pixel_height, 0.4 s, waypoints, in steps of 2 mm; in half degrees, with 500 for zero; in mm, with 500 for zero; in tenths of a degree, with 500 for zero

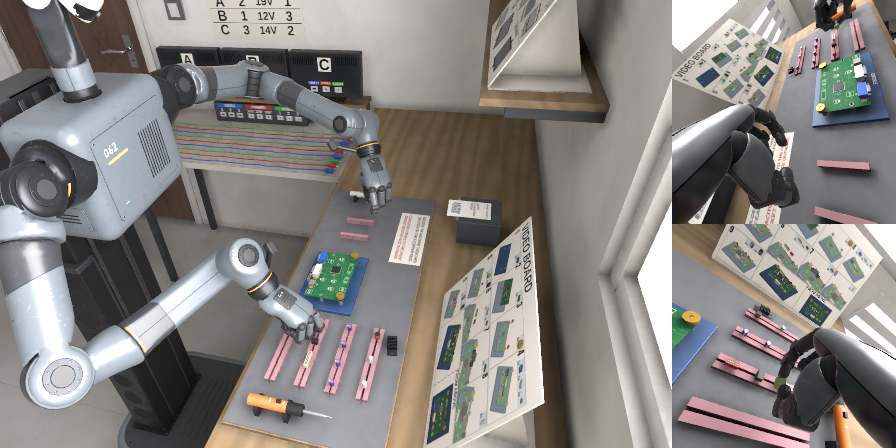R -123 787 641, 0 100 0, 89 0 -46, 2, tips 17 32 107, 25 56 110, 6 44 64, -13 42 57. L 51 741 1024, 0 100 0, -32 0 95, 16, tips 17 -23 108, 26 -69 109, 6 -44 75, -13 -40 66. Base. Camera 1653, -4 61 79, 100 6 0

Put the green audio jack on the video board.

R305301433500500500498t502516492i499483488m500501499r500501499 L372206457500500500499t500499500i500500500m500500499r500500500 B500500500
